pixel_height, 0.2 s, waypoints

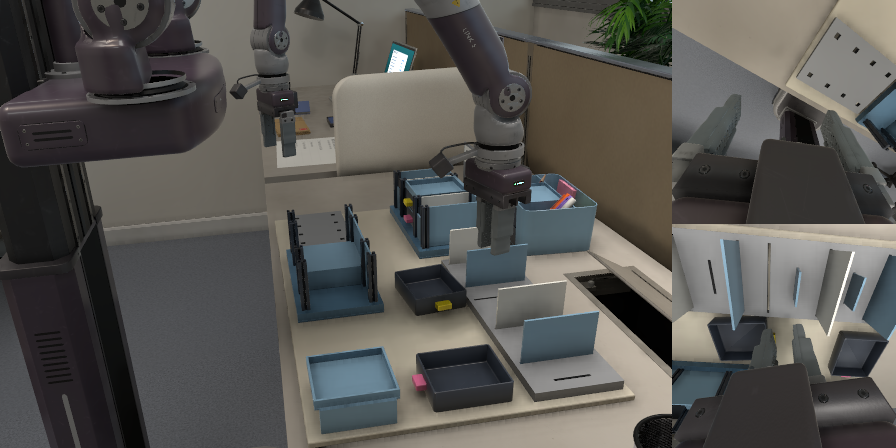R 215 397 851, 0 100 0, 40 0 -92, 22. L -144 357 1315, -1 100 -1, 48 0 -88, 94. Base. Camera 534, -2 39 92, 100 5 0

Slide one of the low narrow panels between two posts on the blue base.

R517249126500529500499 L278145176500500500500 B499501500
